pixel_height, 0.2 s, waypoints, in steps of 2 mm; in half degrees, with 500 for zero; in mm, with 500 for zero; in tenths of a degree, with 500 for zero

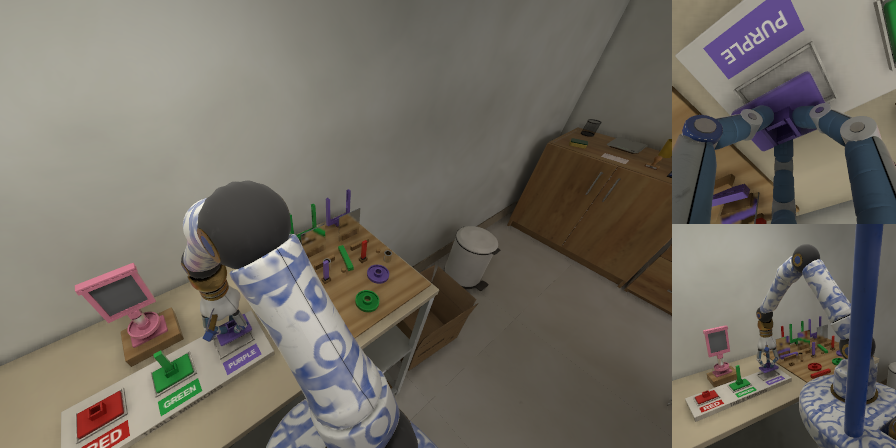R -272 683 401, -1 100 1, -90 -1 43, 20, tips 0 -19 146, 15 8 146, -16 9 146. Base. Camera 1618, 0 65 76, 100 0 0

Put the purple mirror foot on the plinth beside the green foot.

R229325467500499500485t500508496i493495497m509492495 B500500500
